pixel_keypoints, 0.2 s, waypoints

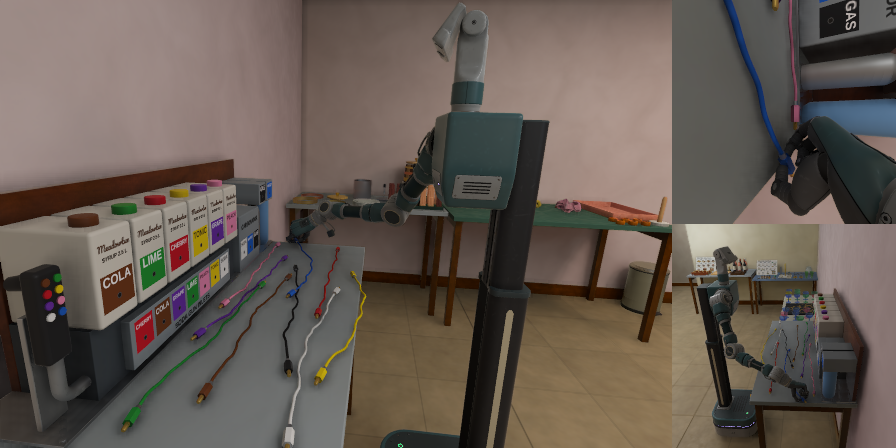R -182 80 1631, -34 60 72, -87 8 -48, 3, tips 18 33 106, 18 59 107, 7 43 64, -10 41 57, -22 41 52. Base. Camera 1290, 3 -97 -23

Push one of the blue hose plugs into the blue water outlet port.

R466492495460517494457517497t500505497i501492496m500501499r500500499l500501499 B500500500
